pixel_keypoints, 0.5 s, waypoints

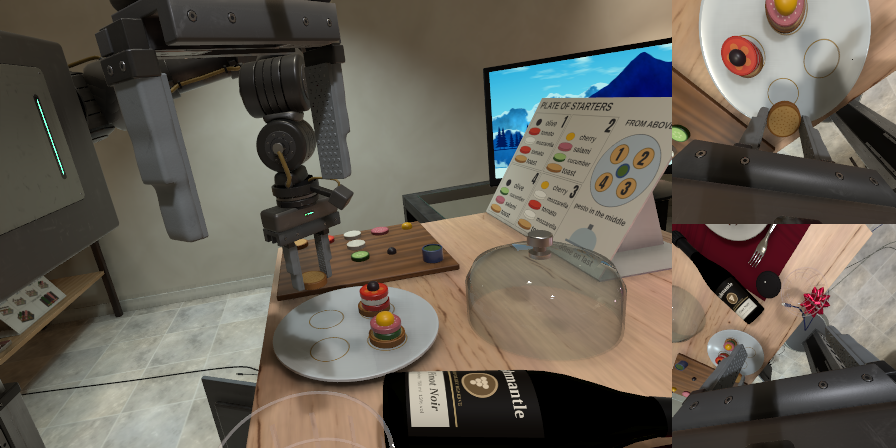R -37 -24 240, 15 94 30, -60 33 -73, 110. L -38 81 646, 15 94 30, -77 30 -56, 44. Base. Camera 349, -15 -94 -30

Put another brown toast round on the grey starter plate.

R389114501 L471499355469635361502608365 B500500500
